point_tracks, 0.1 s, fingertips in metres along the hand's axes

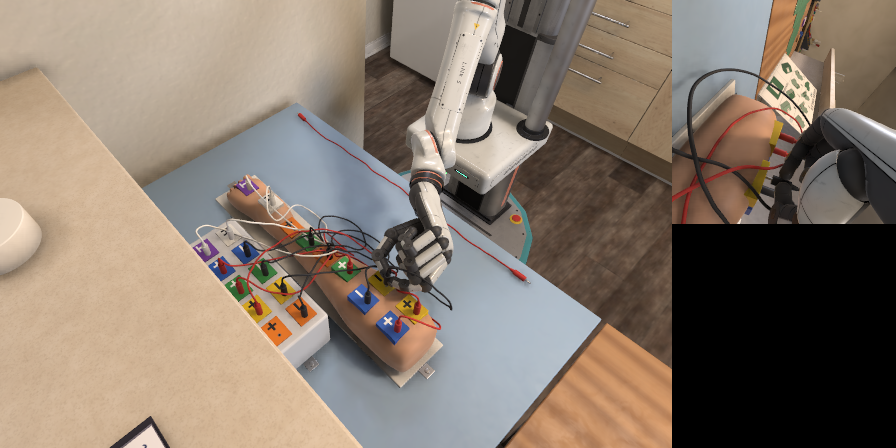R 90 104 824, -75 65 -12, 59 57 -57, 0, tips 24 52 155, 26 78 158, 9 62 98, -14 59 87, -30 57 79. Base. Camera 860, -3 -62 -79
0: (431.4, 236.8, 0.839)
1: (380.4, 276.2, 0.829)
2: (387.6, 283.2, 0.818)
3 thumb: (0.024, 0.052, 0.155)
4 index: (0.026, 0.078, 0.158)
5 middle: (0.009, 0.062, 0.098)
6 ring: (-0.014, 0.059, 0.087)
7 little: (-0.030, 0.057, 0.079)
base: (0.000, 0.000, 0.000)

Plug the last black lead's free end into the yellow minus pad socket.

0: (430.9, 238.4, 0.842)
1: (380.2, 277.6, 0.833)
2: (387.3, 284.6, 0.822)
3 thumb: (0.024, 0.057, 0.153)
4 index: (0.027, 0.073, 0.155)
5 middle: (0.009, 0.062, 0.100)
6 ring: (-0.014, 0.059, 0.088)
7 little: (-0.030, 0.057, 0.080)
